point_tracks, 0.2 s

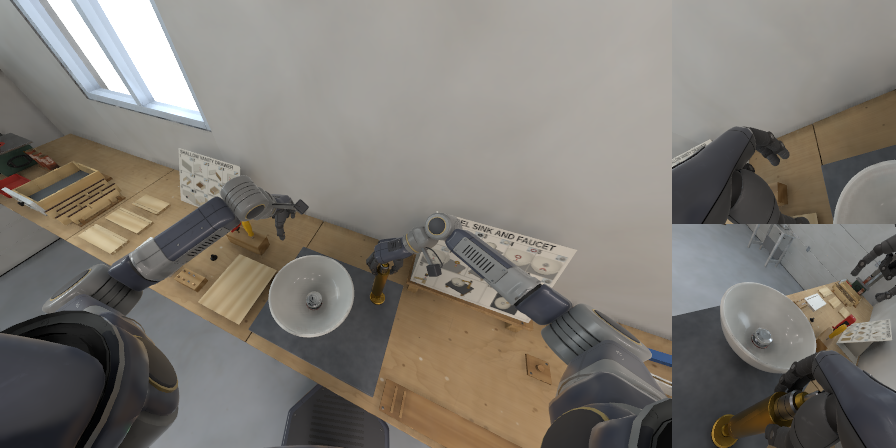R 148 146 700, 0 65 76, -100 -7 6, 31, tips 15 23 124, 23 69 125, 6 69 125, -10 43 56, -22 42 51. L -148 2 664, 0 65 76, -12 75 -65, 69, tips 15 -5 125, 24 -88 126, 6 -88 125, -10 -40 66, -21 -39 60. Base. Camera 1679, 0 -65 -76
0: (389.1, 247.8, 0.610)
1: (390.5, 270.4, 0.699)
2: (373.9, 269.0, 0.702)
3: (0.015, 0.023, 0.124)
4: (0.023, 0.069, 0.125)
5: (0.006, 0.069, 0.125)
6: (-0.010, 0.043, 0.056)
7: (-0.022, 0.042, 0.051)
10: (277.2, 193.2, 0.573)
11: (281.0, 235.6, 0.635)
12: (289.0, 213.0, 0.692)
13: (0.015, -0.005, 0.125)
14: (0.024, -0.088, 0.126)
15: (0.006, -0.088, 0.125)
16: (-0.010, -0.040, 0.066)
17: (-0.021, -0.039, 0.060)
base: (0.000, 0.000, 0.000)

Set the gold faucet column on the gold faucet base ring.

0: (390.3, 252.7, 0.615)
1: (389.2, 274.2, 0.705)
2: (377.7, 273.3, 0.707)
3: (0.018, 0.058, 0.111)
4: (0.021, 0.051, 0.120)
5: (0.006, 0.052, 0.119)
6: (-0.011, 0.043, 0.056)
7: (-0.021, 0.041, 0.051)
10: (277.3, 193.3, 0.572)
11: (281.0, 235.8, 0.634)
12: (289.0, 213.0, 0.692)
13: (0.015, -0.004, 0.125)
15: (0.006, -0.089, 0.125)
16: (-0.010, -0.041, 0.066)
